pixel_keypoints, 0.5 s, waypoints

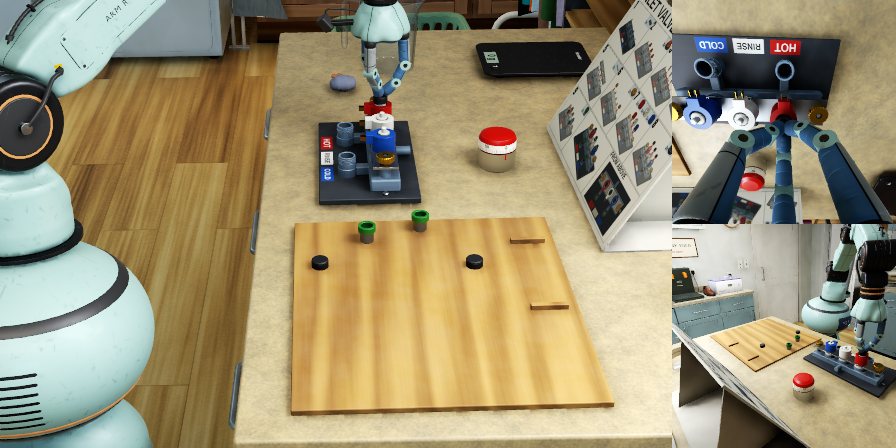R 75 -230 1838, 2 86 51, 46 -46 76, 0, tips 0 -7 148, 6 4 148, -8 5 147. Base. Camera 1697, -2 -87 -50

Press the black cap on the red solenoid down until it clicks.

R543208505540313503547305505t500514492i483489489m516492490 B500500500
